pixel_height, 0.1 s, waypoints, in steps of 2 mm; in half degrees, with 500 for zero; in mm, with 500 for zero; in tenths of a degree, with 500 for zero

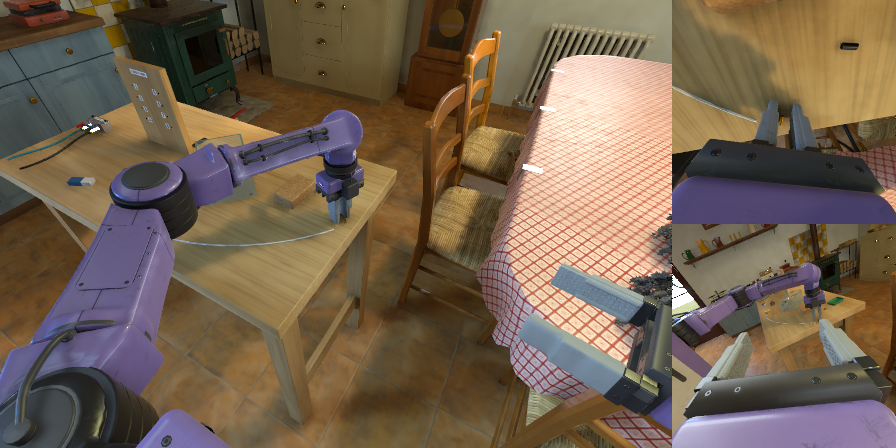R 223 294 182, -71 8 70, 70 16 69, 94. L 9 522 561, 0 100 0, 80 0 60, 20. Base. Camera 1336, 0 70 71, 100 0 0

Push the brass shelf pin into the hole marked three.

R553302521 L338213407500500500497
